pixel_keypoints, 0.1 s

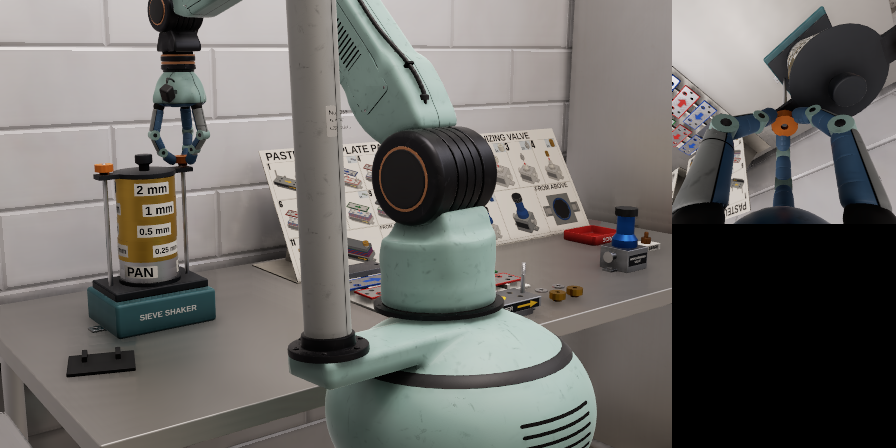R -274 -121 1465, 1 98 19, -85 -10 52, 22, tips 0 -17 145, 16 10 145, -19 10 146. Base. Camera 460, 0 -98 -20

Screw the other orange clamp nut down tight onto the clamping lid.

R342298500348401499342399500t499525485i468484477m534481474 B500500500
